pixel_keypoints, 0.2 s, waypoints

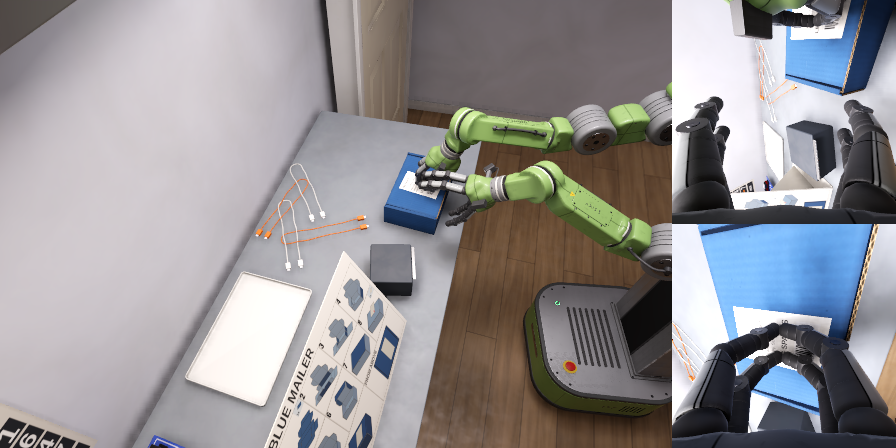R 270 -123 1268, -24 48 85, 89 46 -1, 0, tips 18 -11 146, 18 2 144, -18 4 144, -18 -9 147. L 269 -64 1105, -72 11 69, 57 65 50, 126, tips 18 74 147, 18 -74 147, -18 -74 146, -18 74 146. Base. Camera 1036, -9 -61 -79

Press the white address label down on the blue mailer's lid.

R613405499591438499599443499t500503498i500500500m500500501r500505498 L645451500t500499500i500501499m500500500r500500500 B500500500
